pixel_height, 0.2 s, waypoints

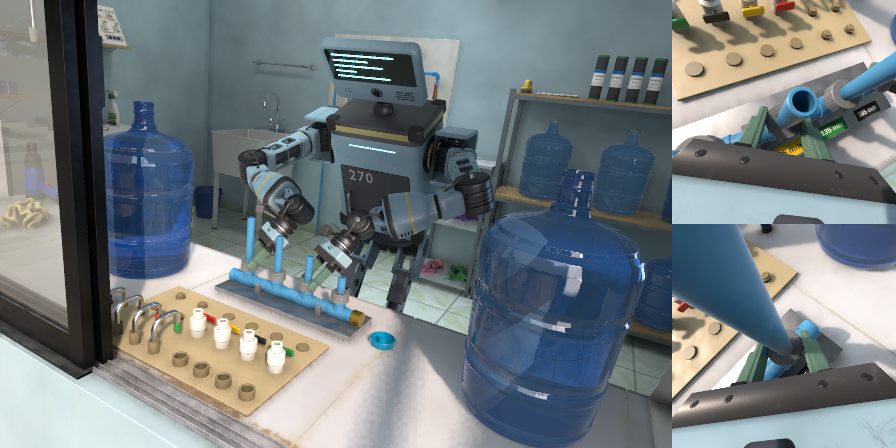R -199 520 1261, -62 74 -27, -40 0 92, 45. L -23 522 1162, -60 75 -28, -43 -1 90, 44. Base. Camera 608, 3 29 96, 100 -10 0

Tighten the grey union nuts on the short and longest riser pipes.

R249261088500502500490 L307281087499504501490 B500500500
